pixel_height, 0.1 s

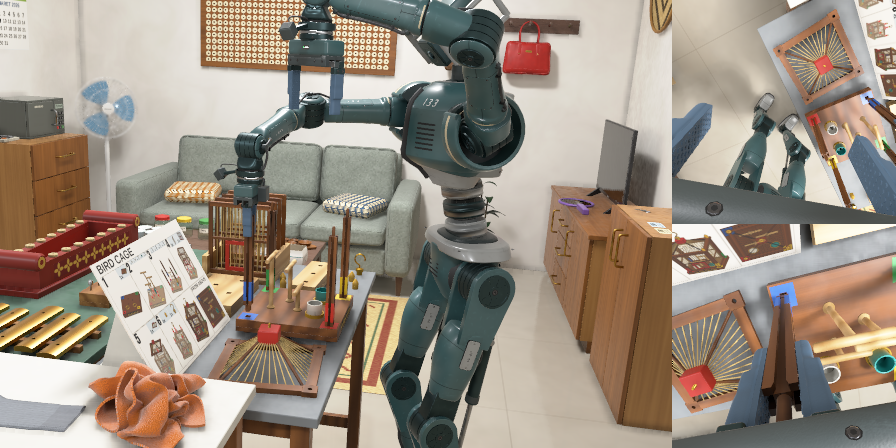R -194 424 1610, 0 100 0, 18 0 98, 20. L -38 92 1301, 0 100 0, -66 0 75, 110. Base. Camera 689, 1 24 97, 100 -5 0

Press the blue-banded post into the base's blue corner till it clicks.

R248230265500500500481 L313105597
